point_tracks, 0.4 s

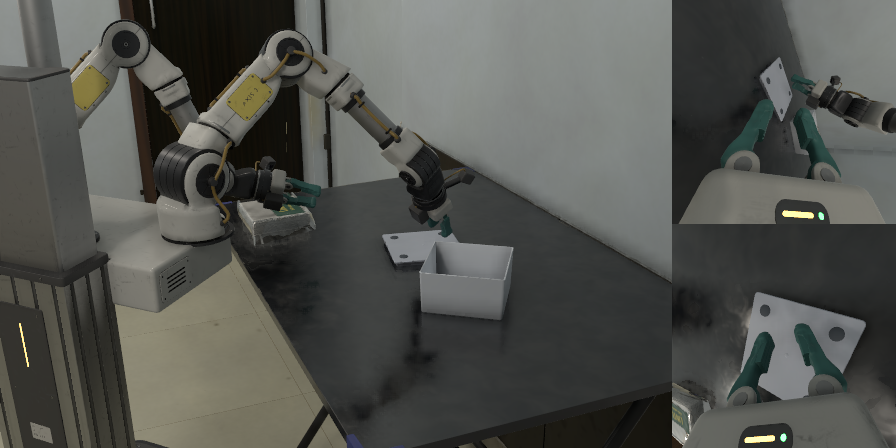R 212 2 1672, 30 58 76, 60 51 -62, 24. L -50 -58 1695, 96 19 20, 27 -56 -78, 24. Camera 673, -4 -93 -36
0: (426.0, 188.2, 1.581)
1: (431.3, 218.7, 1.686)
2: (445.8, 229.6, 1.658)
10: (254.1, 183.5, 1.671)
11: (313.4, 188.9, 1.678)
12: (308.1, 201.3, 1.712)

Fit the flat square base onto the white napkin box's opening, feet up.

0: (456.5, 183.1, 1.580)
1: (449.1, 213.7, 1.688)
2: (460.3, 228.3, 1.662)
10: (282.1, 196.7, 1.653)
11: (341.5, 203.0, 1.666)
12: (334.6, 219.5, 1.691)
